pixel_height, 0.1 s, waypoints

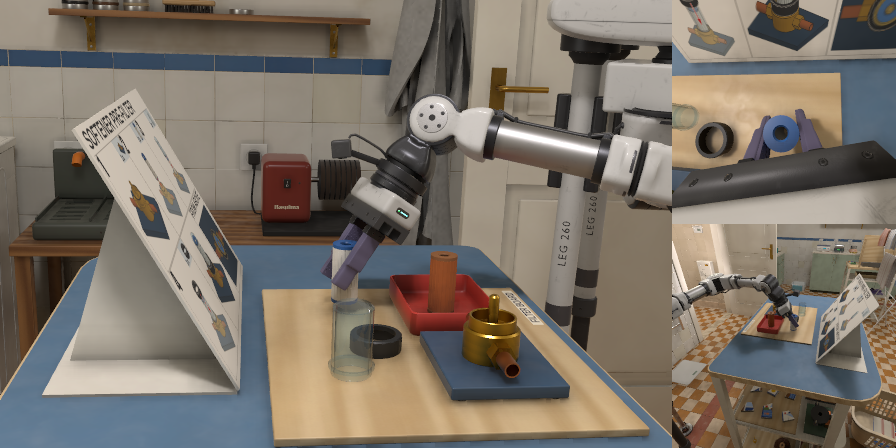R 11 312 987, -53 83 -18, -34 -1 94, 32. Base. Camera 371, 1 24 97, 100 -3 0

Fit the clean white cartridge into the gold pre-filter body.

R361249100501486499493 B500500500
